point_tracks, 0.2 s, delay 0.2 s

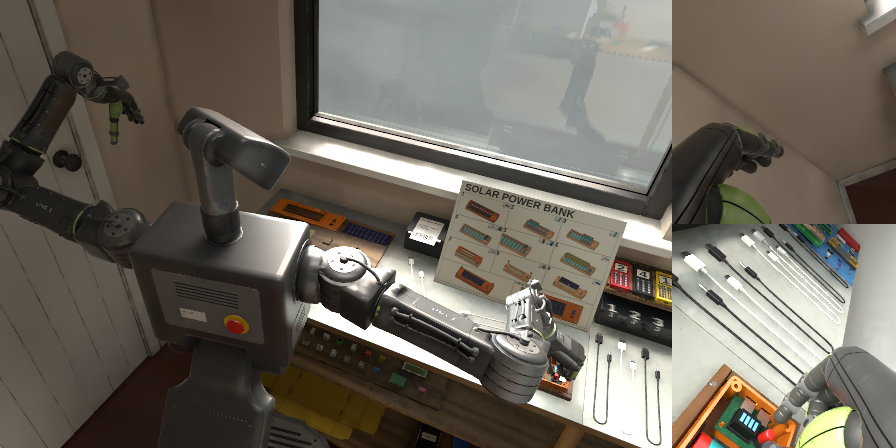R 515 341 1141, 5 80 59, 93 17 -31, 6, tips 15 31 125, 16 62 126, 7 42 71, -10 40 64, -21 39 59. L -543 -246 1279, -3 79 62, -24 59 -77, 96, tips 15 12 123, 21 -106 124, 4 -106 125, -13 -107 122, -28 -104 102. Base. Camera 1006, 3 -79 -62
0: (569.2, 335.6, 1.070)
1: (551.0, 368.6, 1.145)
2: (563.1, 371.6, 1.137)
3: (0.015, 0.031, 0.125)
4: (0.016, 0.062, 0.126)
5: (0.007, 0.042, 0.071)
6: (-0.010, 0.040, 0.064)
7: (-0.021, 0.039, 0.059)
10: (114.5, 84.3, 1.205)
11: (113.1, 138.9, 1.235)
12: (138.3, 119.0, 1.324)
13: (0.015, 0.012, 0.123)
14: (0.021, -0.106, 0.124)
15: (0.004, -0.106, 0.125)
16: (-0.013, -0.107, 0.122)
17: (-0.028, -0.104, 0.102)
base: (0.000, 0.000, 0.000)

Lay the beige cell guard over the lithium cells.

0: (571.5, 331.8, 1.061)
1: (553.0, 365.3, 1.136)
2: (565.2, 368.3, 1.128)
3: (0.015, 0.031, 0.124)
5: (0.007, 0.044, 0.074)
6: (-0.010, 0.041, 0.065)
10: (114.4, 84.3, 1.205)
11: (112.9, 139.0, 1.234)
12: (138.2, 119.0, 1.323)
